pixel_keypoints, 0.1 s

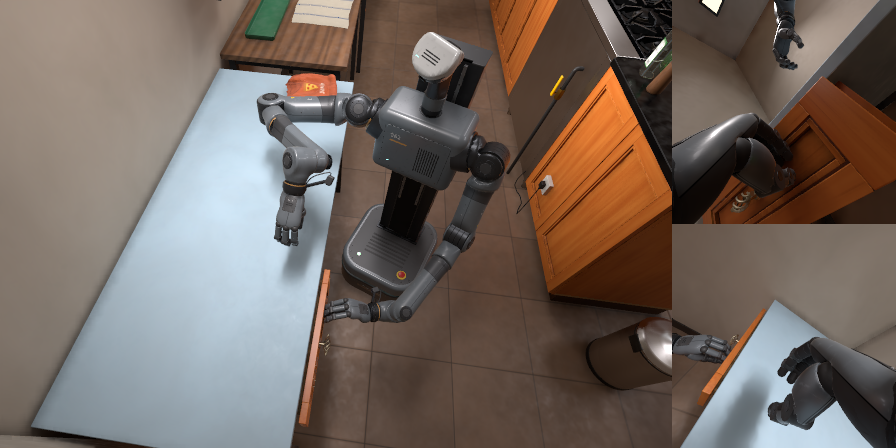R -116 27 1028, -2 54 84, -29 80 -52, 39, tips 16 19 124, 26 75 125, 6 75 125, -15 75 121. L -27 293 1165, -93 30 22, 35 47 81, 11, tips 17 -33 123, 25 -60 125, 6 -60 125, -14 -61 121. Base. Camera 1841, 2 -54 -84

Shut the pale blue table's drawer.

R456477500462502498456523503t500500500i500499500m500500500r500499500 L521615499489632503484626496t500501500i500495500m500496501r500499500 B500500500
